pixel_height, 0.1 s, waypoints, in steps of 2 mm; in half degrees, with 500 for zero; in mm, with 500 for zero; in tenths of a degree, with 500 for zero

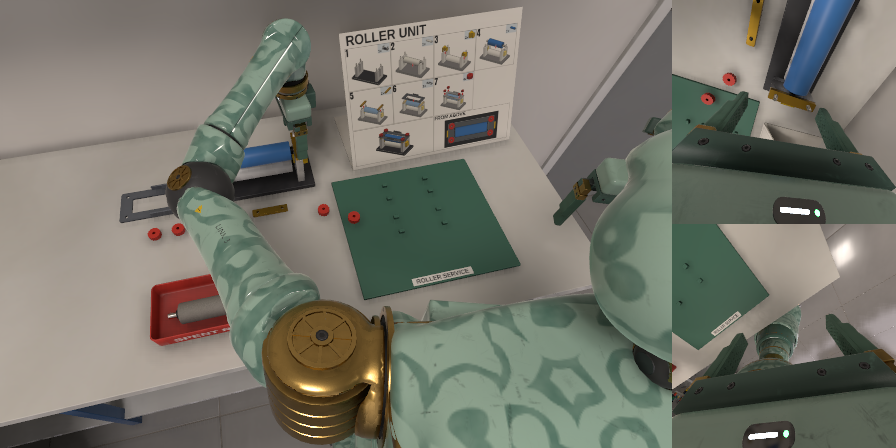R 427 517 325, 0 100 0, 99 0 -16, 110. L -84 588 582, -1 100 0, -34 0 94, 95. Base. Camera 1584, 0 85 53, 100 0 0

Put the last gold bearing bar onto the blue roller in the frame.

R597220534500498500500 L287162489500416500500 B500500500
